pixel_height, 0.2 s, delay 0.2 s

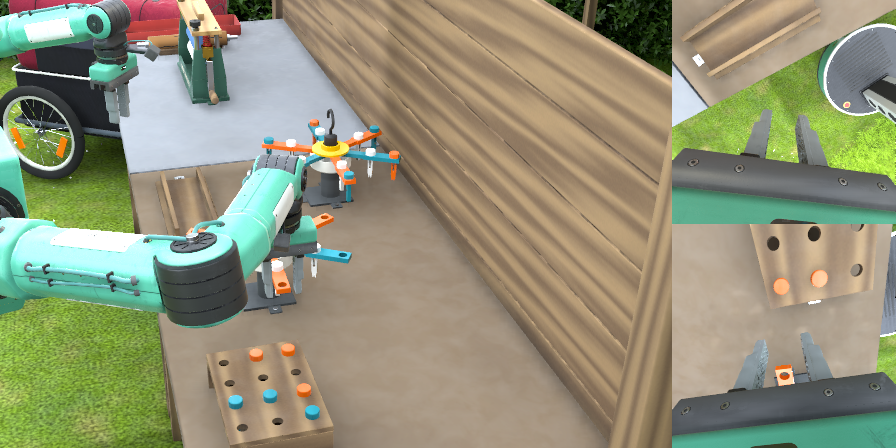R -83 872 1336, 1 100 1, -97 1 -25, 38. L -456 782 1867, 1 100 0, -37 0 -93, 28. Base. Camera 1038, 0 49 87, 100 -1 0

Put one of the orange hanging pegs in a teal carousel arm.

R286336096500499500500 L119113256500500500500 B500500500
